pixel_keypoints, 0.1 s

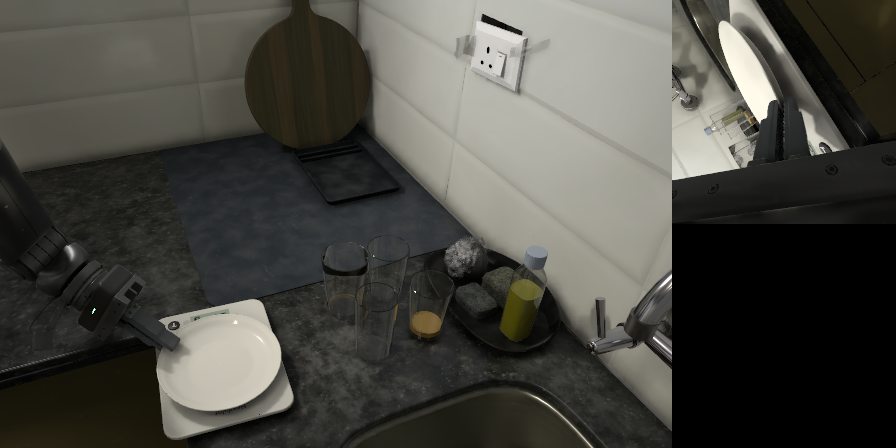R -238 169 787, 79 60 13, -54 57 62, 4. Camera 1488, 1 -81 -58

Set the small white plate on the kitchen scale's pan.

R262602500336667496328684505
